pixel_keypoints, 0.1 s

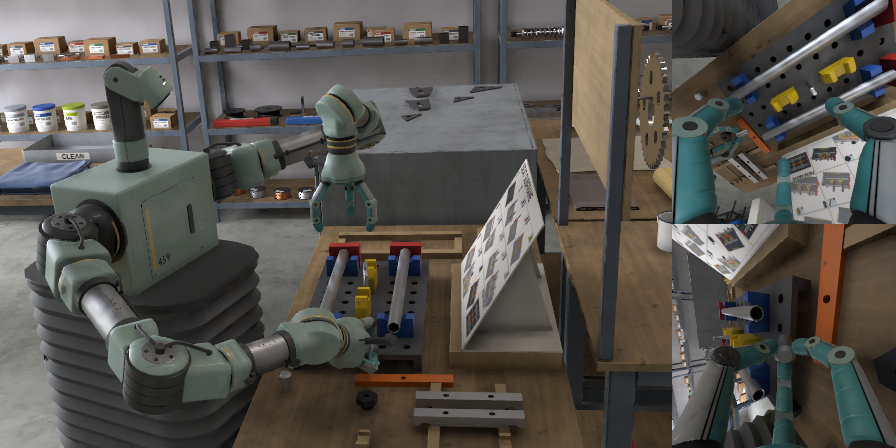R 60 237 1592, 40 21 89, -45 89 -1, 19, tips 0 -17 146, 16 10 146, -15 9 146. L 22 -9 1732, 6 93 35, 15 -36 92, 103, tips 0 60 147, 52 -30 146, -51 -30 147. Base. Camera 867, -7 -93 -35

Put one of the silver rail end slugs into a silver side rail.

R515691497538671499535689501t500514493i483490490m517489490 L506410500513476502505509498t500500500i500500500m500499500 B500500500
